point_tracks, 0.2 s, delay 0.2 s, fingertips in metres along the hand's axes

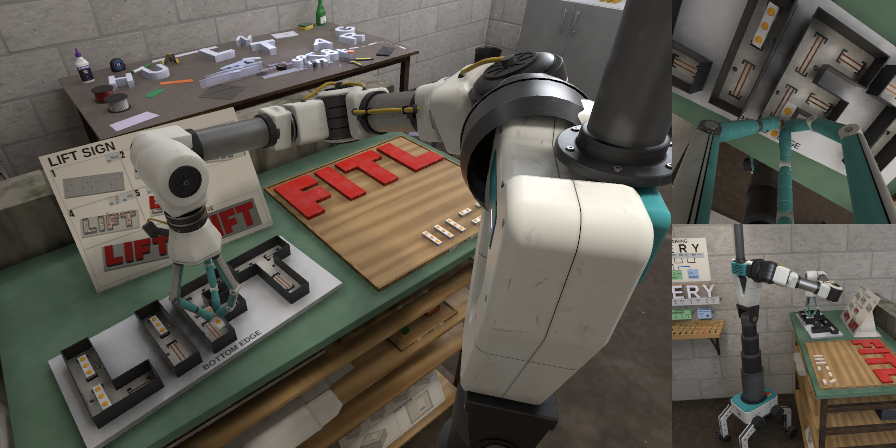R -218 158 813, 4 79 61, 75 -42 50, 4, tips 0 -11 198, 4 5 198, -6 5 198. Base. Camera 1549, -3 -80 -60
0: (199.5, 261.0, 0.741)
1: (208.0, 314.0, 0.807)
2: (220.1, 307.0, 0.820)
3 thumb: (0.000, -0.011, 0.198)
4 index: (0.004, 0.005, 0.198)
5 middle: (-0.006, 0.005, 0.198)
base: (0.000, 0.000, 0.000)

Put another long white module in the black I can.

0: (162.2, 276.2, 0.717)
1: (174.7, 328.8, 0.784)
2: (185.3, 322.6, 0.795)
3 thumb: (0.000, -0.004, 0.196)
4 index: (-0.001, 0.000, 0.195)
5 middle: (-0.002, 0.001, 0.196)
